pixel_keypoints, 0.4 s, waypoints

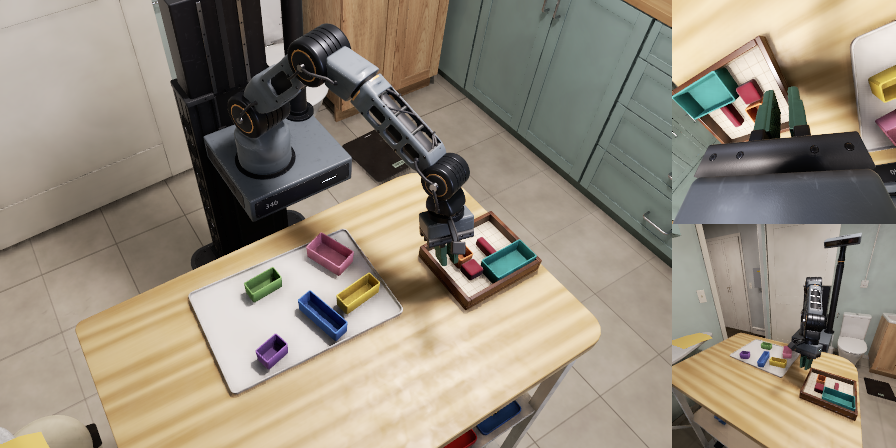R 228 64 1198, 12 81 57, -96 24 -14, 14. Base. Camera 1930, 0 -64 -77

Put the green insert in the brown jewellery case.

R549481490552553490536549498 B500500500
